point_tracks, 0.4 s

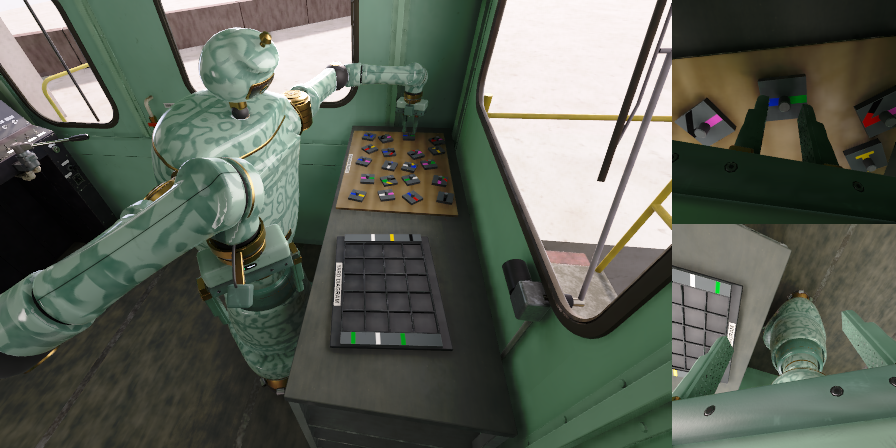R -115 116 484, 5 71 70, -89 35 -29, 110. L 301 -387 1273, 6 73 68, 88 28 -38, 31. Base. Camera 662, -5 -72 -69
0: (240.9, 246.3, 0.400)
1: (299.8, 280.5, 0.502)
2: (219.5, 315.2, 0.465)
10: (411.6, 99.4, 1.191)
11: (414.5, 129.7, 1.263)
12: (402.5, 127.7, 1.282)
base: (0.000, 0.000, 0.000)

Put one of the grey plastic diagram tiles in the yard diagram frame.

0: (240.9, 246.3, 0.400)
1: (299.8, 280.6, 0.502)
2: (219.5, 315.3, 0.465)
10: (411.3, 102.4, 1.199)
11: (414.3, 132.4, 1.271)
12: (402.4, 130.3, 1.290)
